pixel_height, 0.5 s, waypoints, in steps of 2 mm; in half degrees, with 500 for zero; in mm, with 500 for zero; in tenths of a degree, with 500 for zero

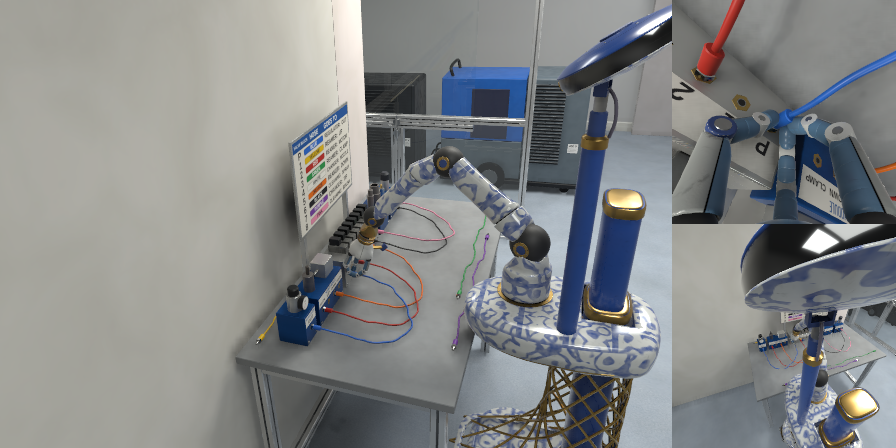R -10 1050 1686, -33 93 13, -14 9 -99, 7, tips 0 -14 145, 4 10 143, -5 7 143. Base. Camera 1928, -3 45 89, 100 7 0

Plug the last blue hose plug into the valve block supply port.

R354272439500499500493t500508496i492493495m507494495
